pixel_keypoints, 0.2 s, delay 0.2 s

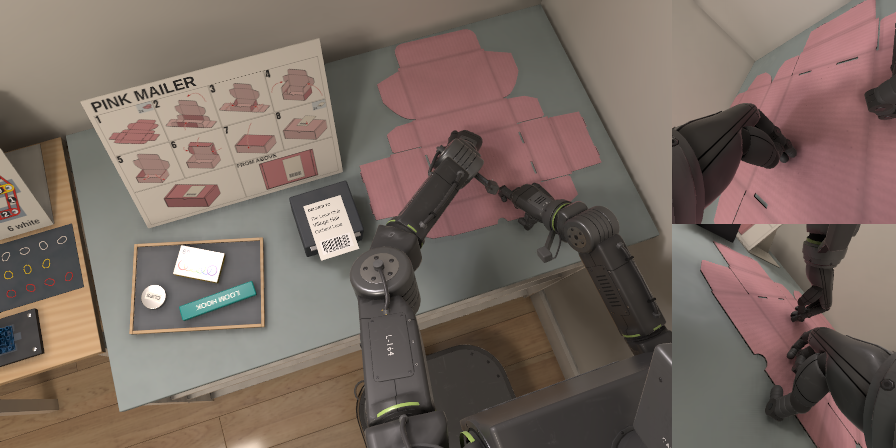R 366 -28 1149, -9 19 98, -59 -80 10, 27, tips 13 12 90, 13 67 92, 5 36 62, -8 33 55, -18 32 50. L 271 -134 1172, -1 29 96, -45 86 -26, 0, tips 12 -52 92, 17 -31 101, 5 -31 98, -10 -40 101, -23 -44 92. Base. Camera 1888, 0 -30 -95

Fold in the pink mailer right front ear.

R696454506679490505664459505t501500500i500500500m500500500r500500500l500500500 L637374512621416510625404510t497519509i505486505m497489506r500498501l500499500 B500500500
